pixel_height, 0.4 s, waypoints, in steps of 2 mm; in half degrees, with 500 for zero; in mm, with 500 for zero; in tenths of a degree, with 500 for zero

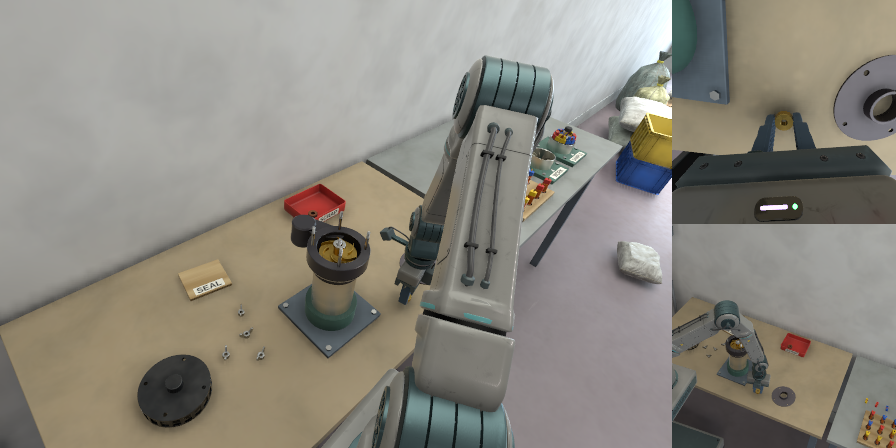R 243 725 603, 0 100 0, 53 0 85, 24. Base. Camera 1529, 7 65 76, 100 -10 0

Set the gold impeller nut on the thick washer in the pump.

R413248481500500500476 B500500500
